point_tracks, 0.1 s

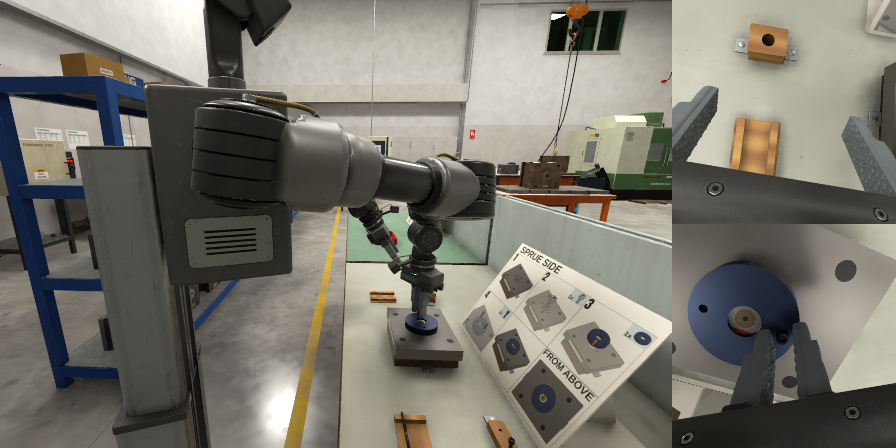R 227 233 832, 0 97 23, -51 -20 83, 16. L 205 106 1040, 57 81 11, -13 22 -97, 98. Base. Camera 515, 0 -97 -23
0: (421.0, 266.8, 0.804)
1: (422.9, 310.9, 0.817)
2: (413.3, 305.3, 0.847)
10: (375.3, 225.4, 1.027)
11: (395.9, 259.7, 0.983)
12: (393.7, 248.6, 1.098)
base: (0.000, 0.000, 0.000)

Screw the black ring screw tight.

0: (421.1, 266.9, 0.804)
1: (424.5, 310.0, 0.822)
2: (411.8, 306.3, 0.842)
10: (375.3, 225.4, 1.027)
11: (395.9, 259.7, 0.983)
12: (393.8, 248.6, 1.097)
